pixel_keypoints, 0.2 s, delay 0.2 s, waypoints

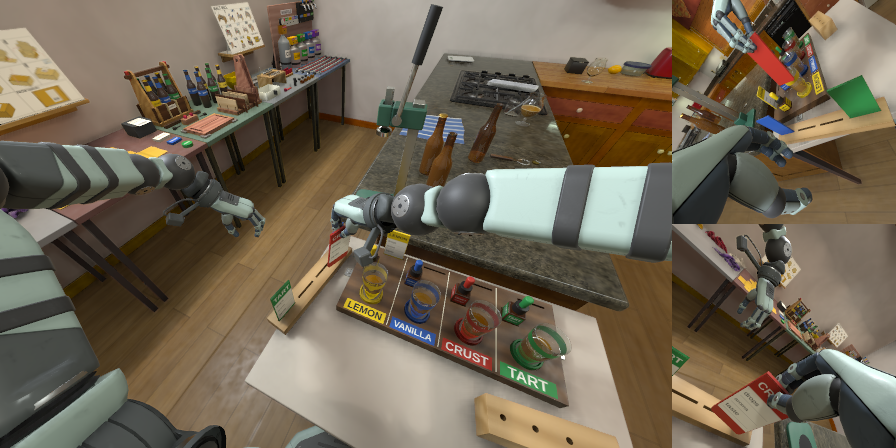R 12 17 505, -17 56 81, -62 -70 35, 0, tips 12 36 104, 19 46 106, 6 46 105, -8 34 49. L -223 21 613, 0 71 71, -99 9 -9, 37, tips 13 -15 104, 20 -64 105, 5 -64 105, -9 -34 55. Base. Camera 639, 0 -70 -71

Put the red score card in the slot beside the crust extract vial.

R586475469560524493556512493t507537474i496479489m497480487r500501499 L395454501396513501423509501t500500500i500500500m500501500r500500500 B500501500
